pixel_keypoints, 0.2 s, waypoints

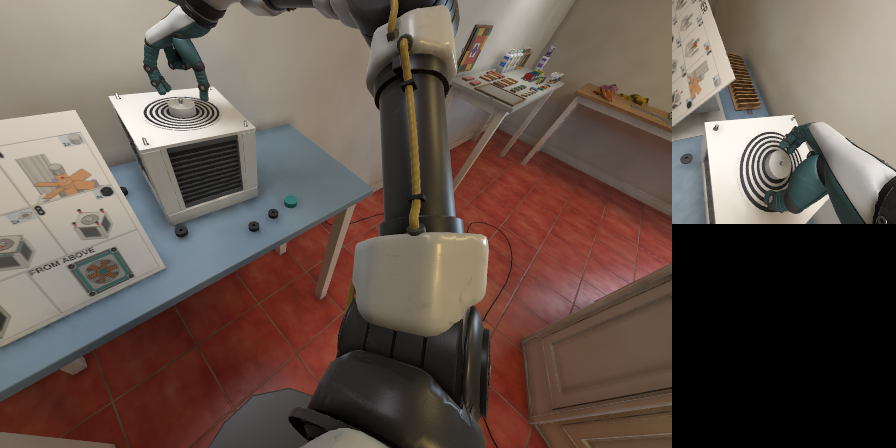R -300 -264 508, -14 67 73, -98 -19 -1, 64, tips 15 7 125, 24 86 125, 6 86 125, -10 40 66, -22 39 60. Base. Head -64 42. Camera 511, 18 -66 -72

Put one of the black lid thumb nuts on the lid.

R332189479375309494329301474t500500500i500500500m500499500r500500500l500500499 B500500500 E501500
